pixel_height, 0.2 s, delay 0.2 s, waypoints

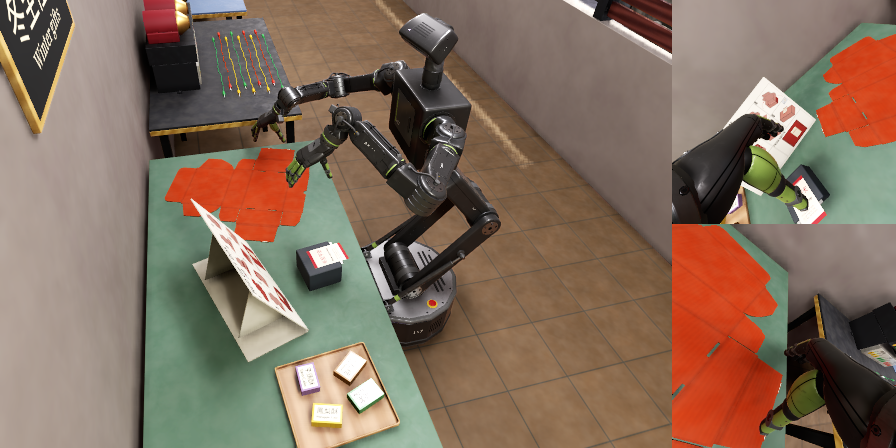R -239 1115 1686, 7 99 10, -99 6 14, 96, tips 15 -12 123, 21 106 124, 4 106 125, -13 107 122, -28 104 102. L -50 891 1153, 2 100 0, 98 -2 18, 96, tips 15 12 123, 21 -106 124, 4 -106 125, -13 -107 122, -28 -104 102. Base. Camera 1198, 2 68 73, 100 -3 0

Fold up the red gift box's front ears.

R267147032491494498500t500500500i500500500r500500500l500500500 L288187240500504500500 B500500500
